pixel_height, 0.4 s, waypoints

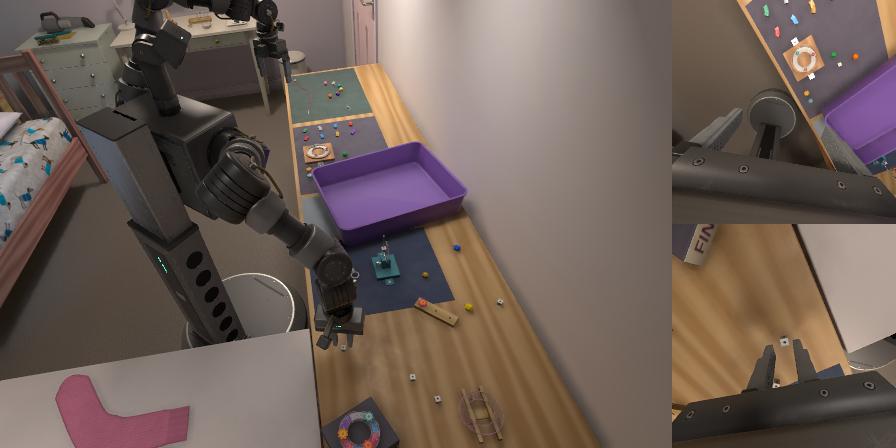R -56 883 511, 0 100 0, -99 0 15, 25. L -255 557 1348, 0 100 0, 81 0 -59, 110. Base. Camera 926, -6 69 72, 100 8 0

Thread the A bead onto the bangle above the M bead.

R343346015 L274075368 B500500500
